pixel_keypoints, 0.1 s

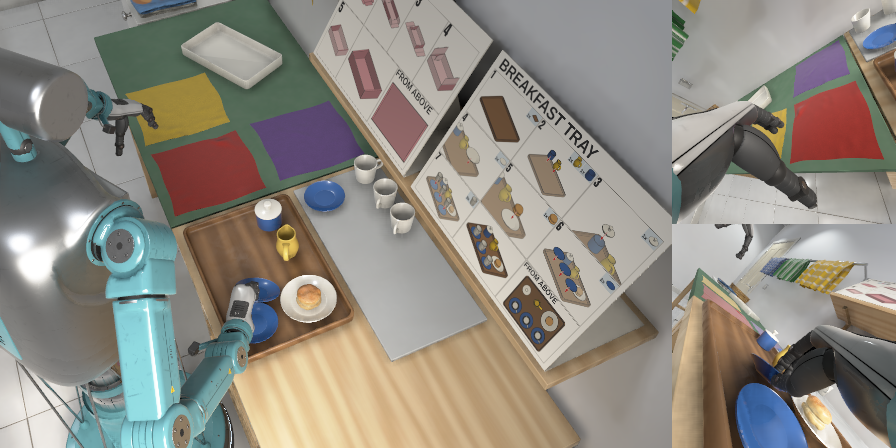R -197 172 1599, 12 5 99, 13 -99 3, 0, tips 16 40 124, 21 54 125, 4 53 125. L -491 -213 1726, 1 64 77, -57 64 -52, 96, tips 15 12 123, 21 -106 124, 4 -106 125. Base. Camera 1392, -1 -64 -77

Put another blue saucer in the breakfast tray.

R393610504407611504409598503t502518492i499489495m500494497 L289314500
